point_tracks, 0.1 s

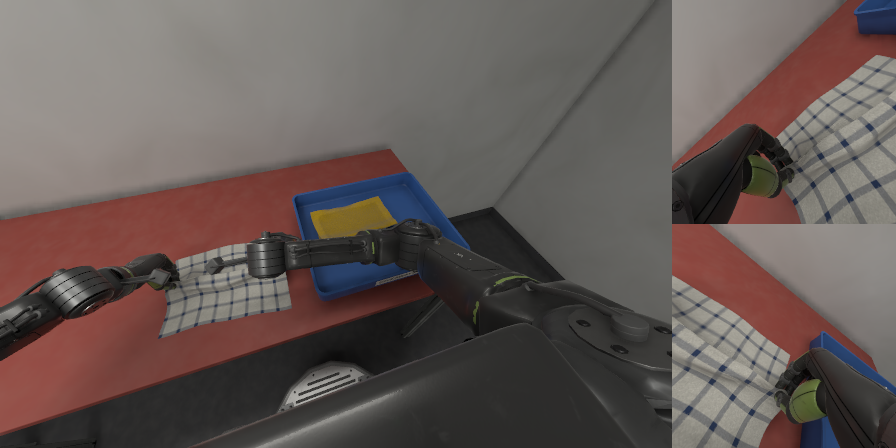R -160 105 622, 0 63 78, -21 -76 62, 0, tips 16 42 122, 21 56 124, 4 53 124, -13 52 121, -27 54 109. L -418 151 585, 0 63 77, 21 76 -62, 0, tips 16 -41 123, 21 -55 125, 4 -56 125, -12 -51 122, -28 -53 109. Base. Camera 609, 0 -62 -78
0: (265.9, 235.9, 0.529)
1: (276.3, 265.1, 0.616)
2: (275.9, 258.8, 0.628)
3: (0.016, 0.042, 0.122)
4: (0.021, 0.056, 0.124)
5: (0.004, 0.053, 0.124)
6: (-0.013, 0.052, 0.121)
7: (-0.027, 0.054, 0.109)
10: (140.2, 257.8, 0.492)
11: (170.2, 285.8, 0.579)
12: (172.0, 278.6, 0.591)
13: (0.016, -0.041, 0.123)
14: (0.021, -0.055, 0.125)
15: (0.004, -0.056, 0.125)
16: (-0.012, -0.051, 0.122)
17: (-0.028, -0.053, 0.109)
base: (0.000, 0.000, 0.000)

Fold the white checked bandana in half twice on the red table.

0: (264.5, 233.1, 0.519)
1: (275.4, 263.2, 0.606)
2: (275.0, 256.8, 0.618)
3: (0.017, 0.053, 0.117)
4: (0.020, 0.048, 0.121)
5: (0.004, 0.052, 0.123)
10: (136.8, 254.6, 0.483)
11: (167.6, 283.8, 0.569)
12: (169.6, 276.6, 0.582)
13: (0.018, -0.057, 0.117)
14: (0.020, -0.045, 0.121)
15: (0.004, -0.050, 0.123)
